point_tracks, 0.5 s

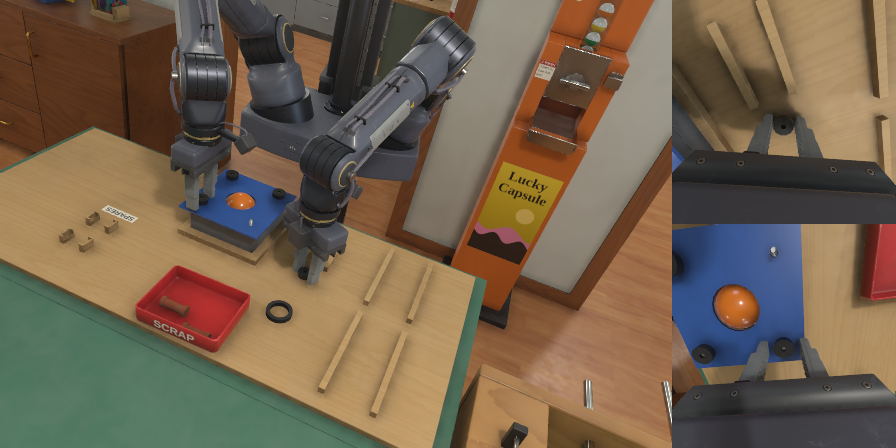R -244 -50 913, -18 79 59, -38 50 -78, 40. L -53 83 901, -19 79 59, 66 54 -51, 29. Base. Camera 634, 18 -79 -59
0: (201.8, 136.4, 0.842)
1: (209.5, 188.1, 0.936)
2: (189.9, 203.1, 0.890)
10: (316.3, 216.0, 0.831)
11: (314.1, 277.9, 0.888)
12: (296.6, 261.6, 0.914)
base: (0.000, 0.000, 0.000)

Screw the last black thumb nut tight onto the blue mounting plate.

0: (202.0, 129.8, 0.835)
1: (209.7, 182.5, 0.929)
2: (190.1, 197.3, 0.883)
10: (317.1, 207.4, 0.820)
11: (309.7, 265.7, 0.886)
12: (302.2, 259.0, 0.896)
